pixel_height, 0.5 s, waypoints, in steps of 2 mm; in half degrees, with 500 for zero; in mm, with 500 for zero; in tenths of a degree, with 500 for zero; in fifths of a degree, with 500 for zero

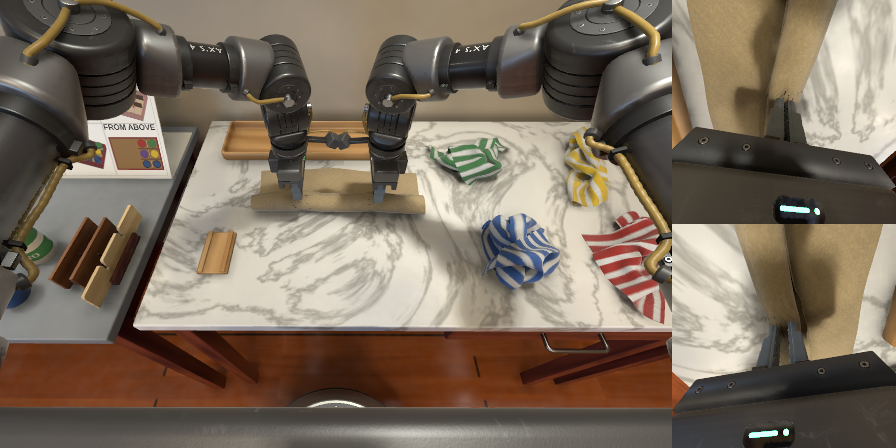R 95 523 460, 0 100 -1, 1 1 100, 13. L -87 523 463, 1 100 0, -1 0 -100, 3. Base. Head 0 54. Camera 1392, 0 81 58, 100 0 0

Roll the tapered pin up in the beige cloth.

R377192434500500500499 L297191433500500501510 B500500500 E501500
